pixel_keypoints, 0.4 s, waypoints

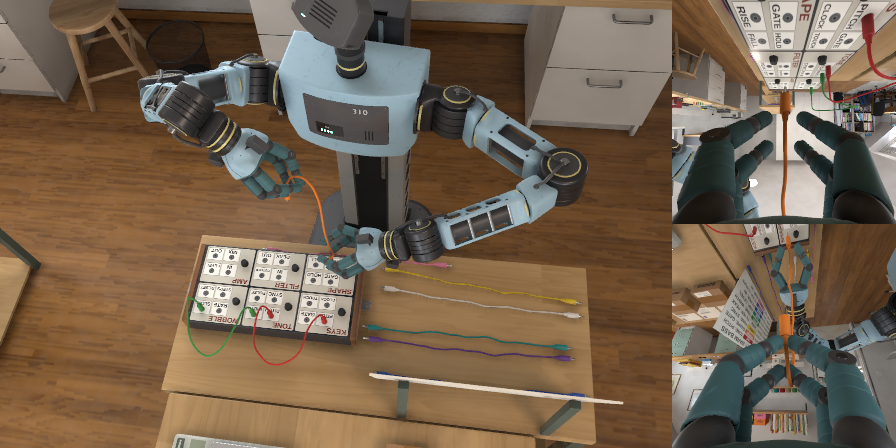R -80 -66 1085, 69 51 51, 30 -85 44, 1, tips 19 -7 131, 19 11 131, -19 6 130, -19 -5 130. L -14 64 1328, -85 14 51, -14 87 -47, 24, tips 18 20 131, 19 -20 131, -19 -20 131, -19 20 131. Base. Camera 1383, -8 -48 -87

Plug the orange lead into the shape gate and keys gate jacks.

R401383500452447501455436499t500509496i500486494m500489494r500511494 L542533500492554503494533498t500492500i500505500m500506500r500493500 B500500500
